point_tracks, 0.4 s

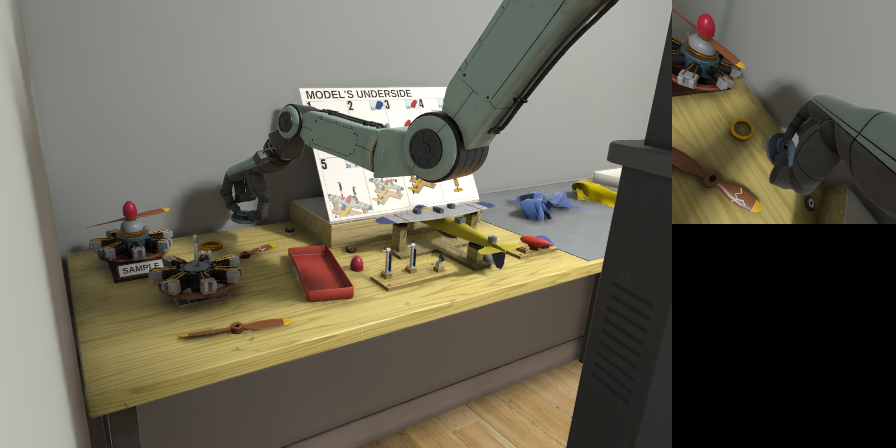R -203 -16 1120, -10 92 37, -80 -30 52, 15, tips 22 32 129, 23 79 130, 8 54 76, -14 52 67. Camera 1196, 2 -95 -31
0: (245.7, 163.4, 1.076)
1: (249.3, 218.0, 1.111)
2: (238.3, 213.5, 1.130)
3: (0.022, 0.032, 0.129)
4: (0.023, 0.079, 0.130)
5: (0.008, 0.054, 0.076)
6: (-0.014, 0.052, 0.067)

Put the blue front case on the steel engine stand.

0: (241.9, 149.0, 0.984)
1: (235.9, 205.1, 1.034)
2: (229.3, 200.9, 1.043)
3: (0.023, 0.043, 0.125)
4: (0.025, 0.068, 0.126)
5: (0.008, 0.053, 0.076)
6: (-0.014, 0.051, 0.068)
